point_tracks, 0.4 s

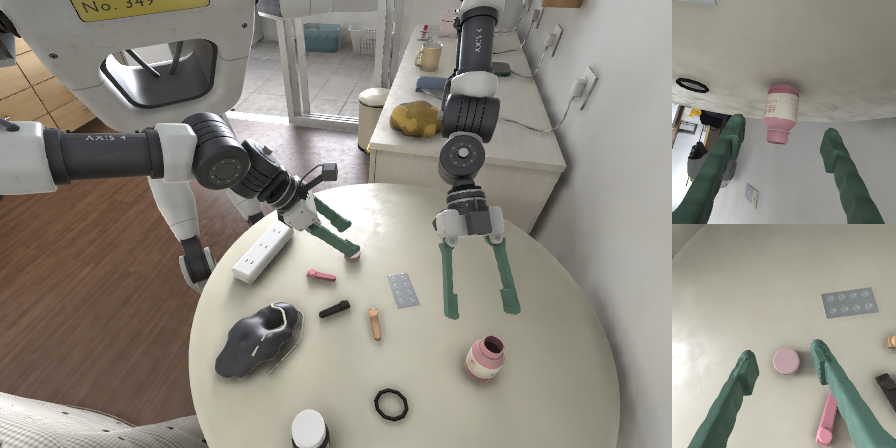R 21 26 701, 64 46 61, 20 67 -72, 59. L 237 136 550, 8 98 -17, 100 -7 5, 84. Camera 570, -2 -72 -69
0: (304.7, 207.3, 0.627)
1: (340.9, 222.9, 0.729)
2: (349.3, 249.3, 0.672)
10: (469.6, 233.4, 0.570)
11: (511.2, 303.4, 0.553)
12: (449.0, 308.7, 0.548)

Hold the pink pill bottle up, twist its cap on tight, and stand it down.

0: (304.7, 209.4, 0.630)
1: (341.3, 224.4, 0.731)
2: (349.3, 251.0, 0.675)
10: (468.9, 235.9, 0.572)
11: (510.9, 305.7, 0.553)
12: (448.7, 311.0, 0.549)
